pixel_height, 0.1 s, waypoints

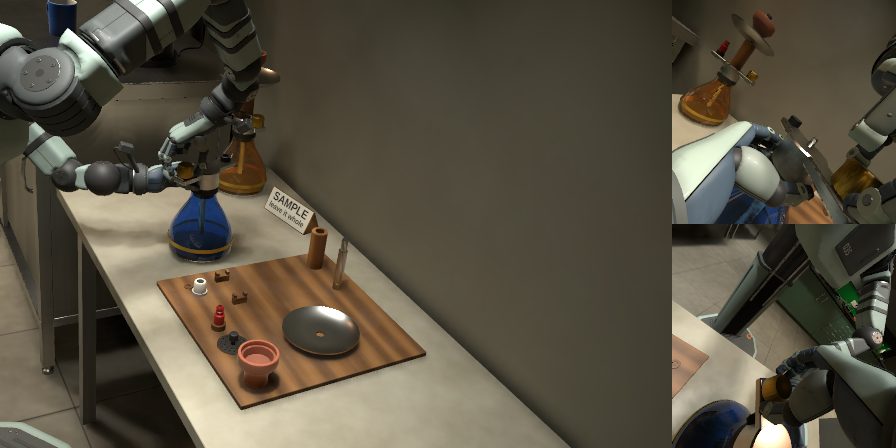R -203 632 1343, 0 100 0, -96 0 -28, 37, tips 13 15 104, 20 65 105, 5 65 105, -8 34 55. L -171 678 1396, 92 -1 -40, -40 1 -92, 50, tips 13 -7 104, 18 -69 105, 4 -69 105, -9 -67 102. Base. Camera 834, 7 46 88, 99 -15 0

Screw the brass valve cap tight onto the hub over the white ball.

R184169201500471500493t500500500i500494500m500494500r500500501 L203183150500500502486t501462491i499519497m499511497r500505499 B500500500
